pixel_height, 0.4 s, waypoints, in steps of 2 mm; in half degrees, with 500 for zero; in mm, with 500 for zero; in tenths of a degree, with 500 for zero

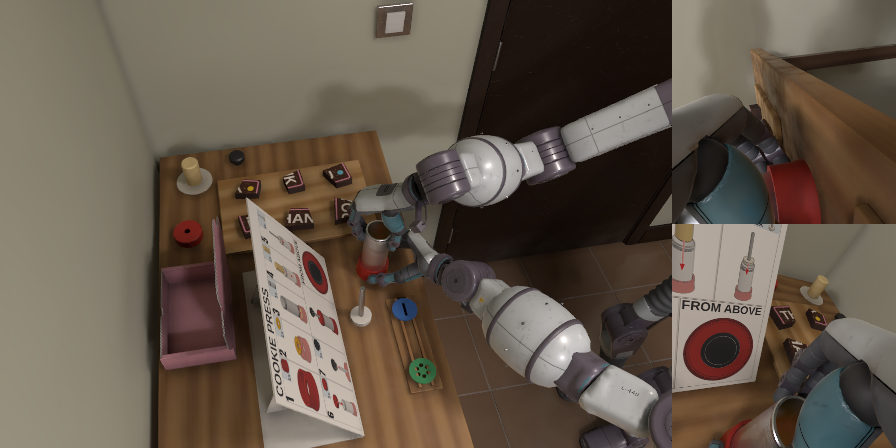R 79 1028 745, -1 100 -4, -87 1 49, 49, tips 22 16 153, 31 84 155, 6 88 155. L 88 1132 744, -86 50 6, -8 0 -100, 63, tips 20 -16 153, 30 -99 155, 6 -99 154. Base. Camera 2022, 0 80 60, 100 0 0

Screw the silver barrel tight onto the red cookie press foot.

R373235496502475499504t499497500i500503500m500504500 L374263444500500500485t504473496i500516498m501513497 B500500500
